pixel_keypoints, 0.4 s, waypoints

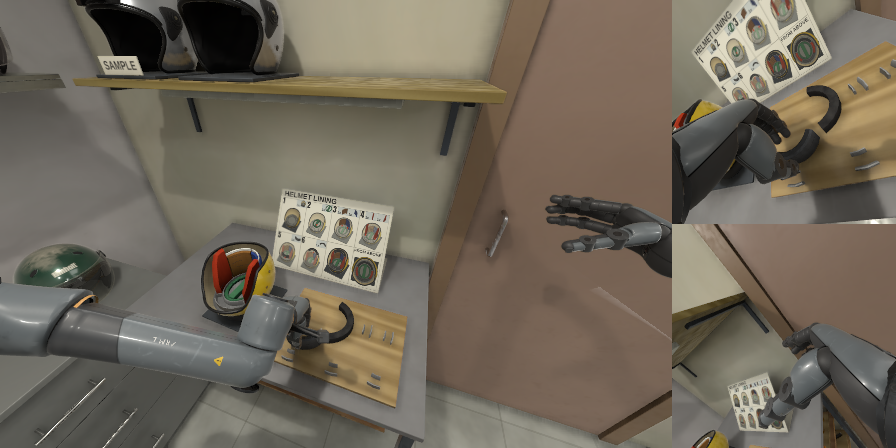R 384 -1 416, -87 -5 50, 43 -58 69, 96, tips 17 -13 122, 29 106 123, 6 107 125, -18 107 121. L -85 257 589, -1 83 55, -8 55 -83, 37, tips 17 -20 124, 26 -74 125, 6 -73 125, -13 -40 67. Base. Camera 613, 0 -83 -55

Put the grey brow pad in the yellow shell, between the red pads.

R836504499 L461610502462675507467647497t501500500i500500500m500500500r500500500 B500500500
